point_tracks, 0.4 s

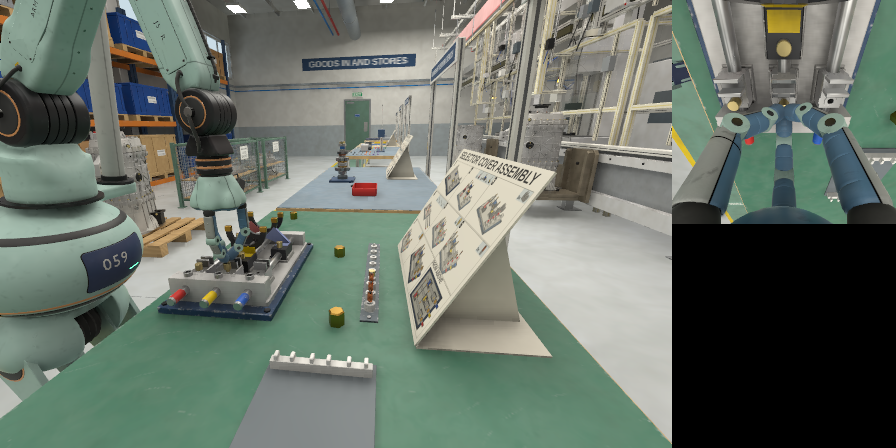R -210 55 598, 2 96 29, 79 16 -59, 0, tips 0 -7 147, 7 4 147, -6 4 148. Base. Camera 1120, -2 -96 -29
0: (216.7, 189.7, 0.563)
1: (221.9, 250.7, 0.604)
2: (228.0, 253.0, 0.592)
3: (0.000, -0.007, 0.147)
4: (0.007, 0.004, 0.147)
5: (-0.006, 0.004, 0.148)
base: (0.000, 0.000, 0.000)

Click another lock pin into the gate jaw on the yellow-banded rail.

0: (217.6, 197.7, 0.567)
1: (222.7, 257.8, 0.608)
2: (228.8, 260.2, 0.596)
3: (0.000, -0.001, 0.145)
4: (0.001, 0.000, 0.144)
5: (0.001, -0.001, 0.144)
